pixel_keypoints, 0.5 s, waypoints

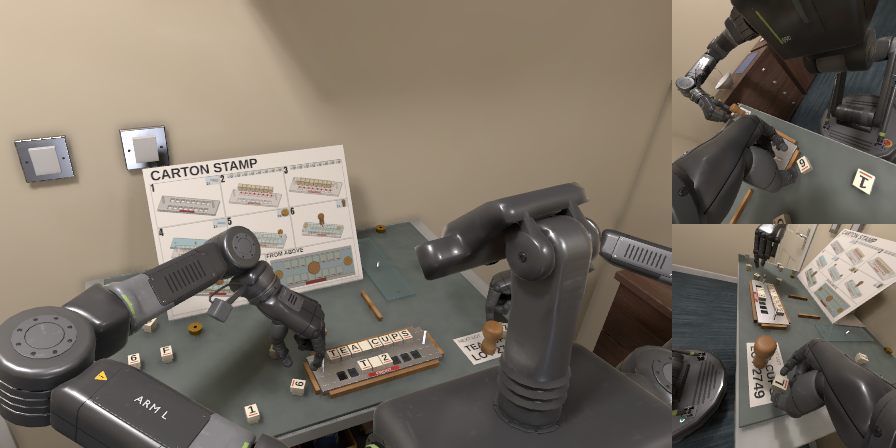R 328 199 1026, -13 96 25, -98 -16 11, 15, tips 15 26 124, 15 68 126, 6 44 74, -10 40 66, -22 39 60. L -58 228 867, 1 86 51, -98 -8 17, 16, tips 15 -25 125, 15 -69 126, 7 -45 72, -10 -39 65, -21 -39 59. Base. Camera 723, 4 -85 -52

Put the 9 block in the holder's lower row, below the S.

R679564501t500500500i500500500m500500500r500500500l500500500 L457630507453711506471714508t500500500i500500500m499501502r500499501l500500500 B500500500
